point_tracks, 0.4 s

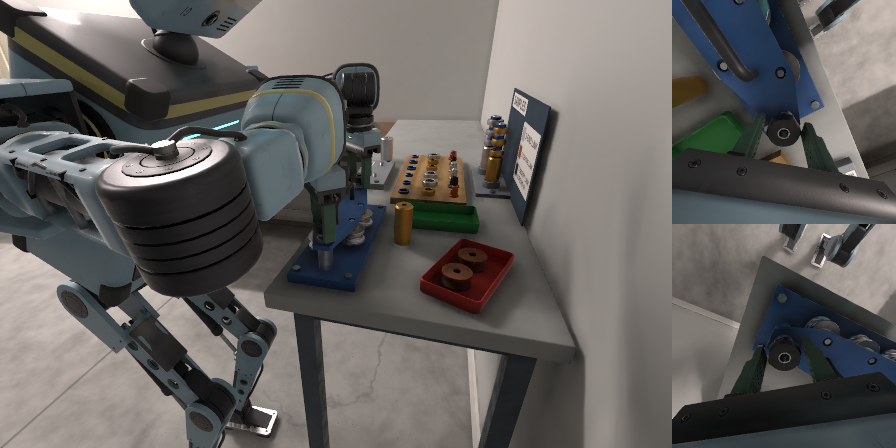R -22 7 596, 4 89 46, -35 -42 84, 48. L 57 -111 827, 4 89 45, -50 -37 78, 48. Base. Camera 374, -4 -89 -45
0: (318.5, 161.9, 0.541)
1: (329.2, 235.7, 0.568)
2: (317.0, 219.4, 0.625)
10: (357.6, 128.9, 0.773)
11: (350.5, 174.7, 0.854)
12: (366.0, 182.0, 0.800)
base: (0.000, 0.000, 0.000)

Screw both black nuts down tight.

0: (318.4, 162.1, 0.542)
1: (333.5, 230.7, 0.584)
2: (312.2, 224.3, 0.609)
10: (357.6, 128.6, 0.774)
11: (349.1, 177.1, 0.837)
12: (367.3, 179.1, 0.817)
